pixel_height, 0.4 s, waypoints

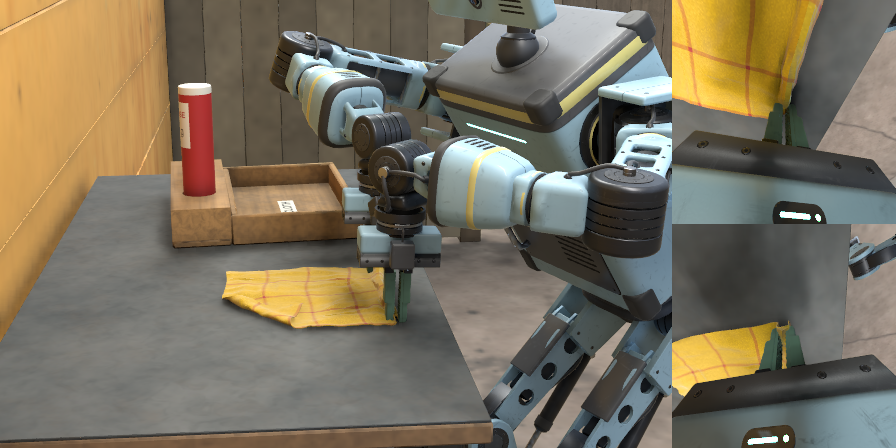R 57 559 1689, -4 100 0, 100 4 8, 7. L 77 559 1475, -4 100 -1, 100 4 8, 6. Base. Camera 572, 0 28 96, 100 1 0

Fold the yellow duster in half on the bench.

R371266009500499500499 L389314010500498500499 B500500500
